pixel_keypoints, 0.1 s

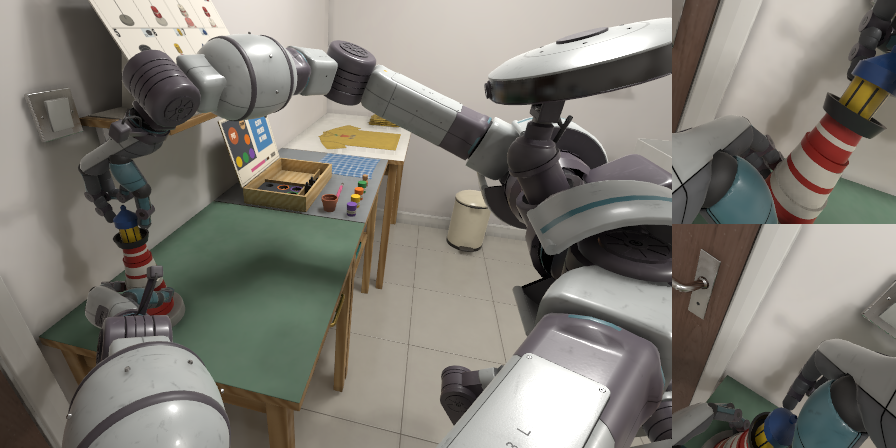R -381 -14 647, -2 87 50, -97 -14 20, 30, tips 21 23 153, 22 93 154, 8 54 93. L -387 141 724, 3 1 100, 100 8 -3, 65, tips 26 -16 153, 31 -99 154, 6 -103 154. Base. Camera 1359, 3 -87 -49

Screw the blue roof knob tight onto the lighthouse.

R271394502301491503280486501t500504500i500496500m500500500 L272629510328610508295607509t498473496i498519497m499510499 B500500500
